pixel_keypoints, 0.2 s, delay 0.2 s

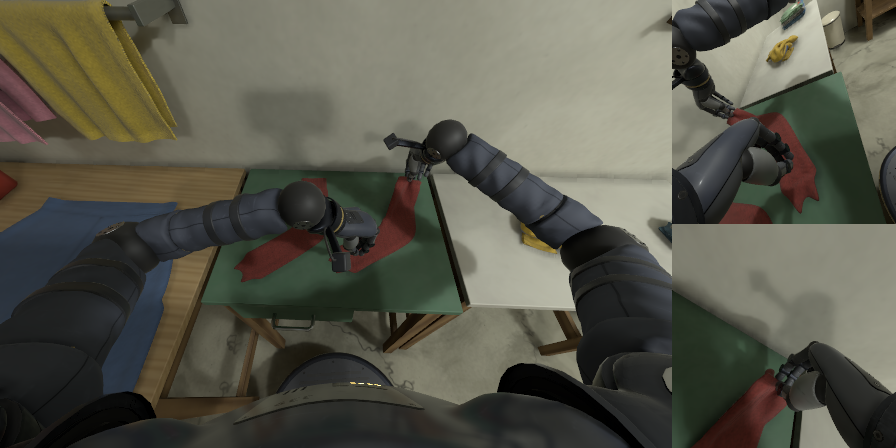R 213 -134 675, 0 59 81, 14 -80 58, 0, tips 16 45 122, 22 59 125, 4 54 123, -12 52 122, -27 54 110. L 50 61 535, 0 59 81, -91 34 -24, 0, tips 15 -42 124, 21 -53 125, 4 -52 125, -12 -51 122, -28 -53 110. Base. Head -3 54. Camera 1343, 0 -59 -81

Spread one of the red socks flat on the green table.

R585375500t501509497i499490497m500499499r500500500l500500500 L521495537508547522528534538t500519501i500482501m500482500r500482500l500483500 B500500500 E501499
